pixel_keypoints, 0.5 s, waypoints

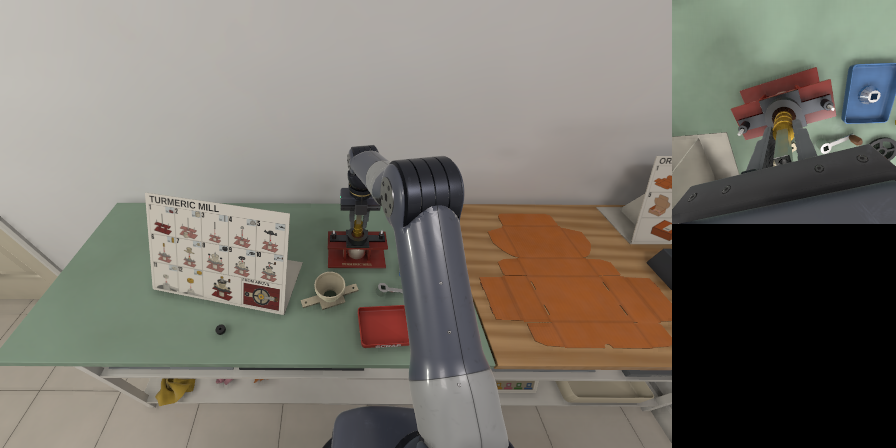R 68 -2 880, 0 70 72, 100 0 0, 27. Base. Camera 781, 0 -70 -71

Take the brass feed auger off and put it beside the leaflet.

R524448492517494492527495493 B500500500
